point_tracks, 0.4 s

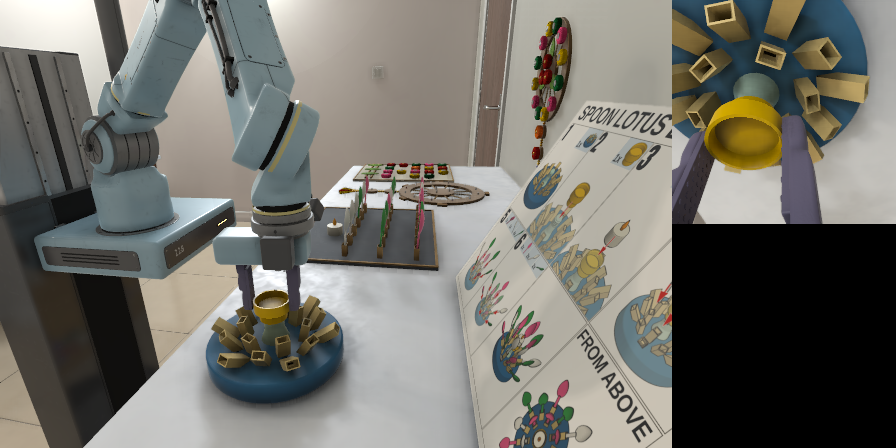R -56 90 453, 3 94 34, 100 0 -9, 44. Camera 315, -4 -94 -33
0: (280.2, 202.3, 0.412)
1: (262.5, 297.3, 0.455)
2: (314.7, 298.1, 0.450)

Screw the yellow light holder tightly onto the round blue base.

0: (270.1, 210.5, 0.399)
1: (269.9, 298.0, 0.462)
2: (291.3, 319.2, 0.417)
